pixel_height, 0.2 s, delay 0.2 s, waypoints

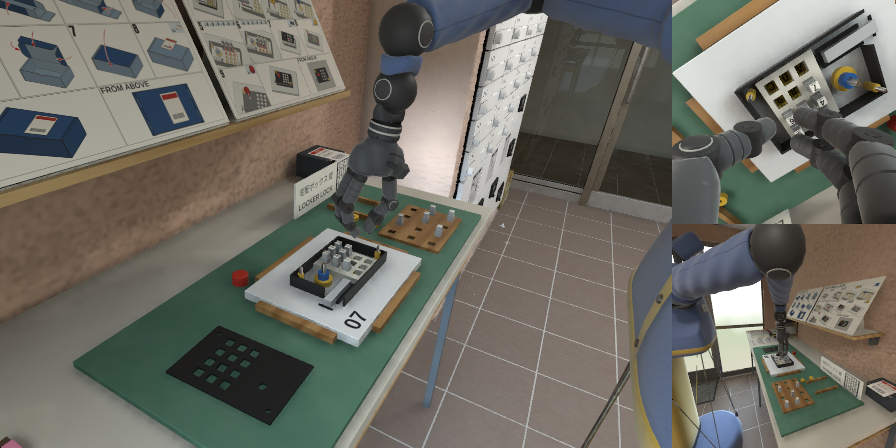R 73 404 783, -15 99 -4, -89 -15 -43, 15, tips 0 -19 177, 15 19 178, -15 18 178. Base. Camera 522, 3 46 89, 100 -6 0

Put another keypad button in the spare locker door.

R391195118500501500501t500500500i500500500m500501500 B500500500
